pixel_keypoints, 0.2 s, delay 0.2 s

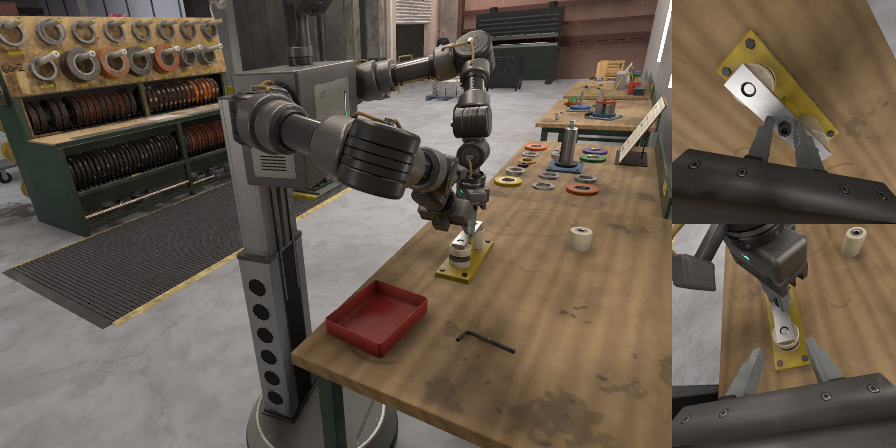R 291 6 1030, 44 39 81, 83 17 -53, 56. L 364 10 1146, 7 91 40, -2 -40 92, 27. Base. Camera 592, -7 -92 -40

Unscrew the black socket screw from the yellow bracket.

R605471500 L633442500630502490631506511
